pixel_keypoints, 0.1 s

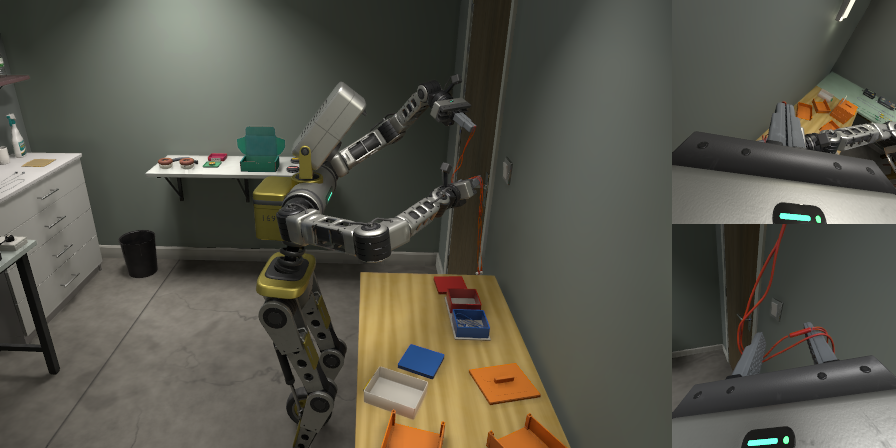R 415 -132 1585, 63 -36 69, 70 -14 -70, 54. L 396 -285 1498, 48 66 -58, -86 22 -45, 0. Base. Camera 1801, -1 -91 -41

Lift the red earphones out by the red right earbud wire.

R613454500623447502640423498 L610328500632364504634363501 B500500500
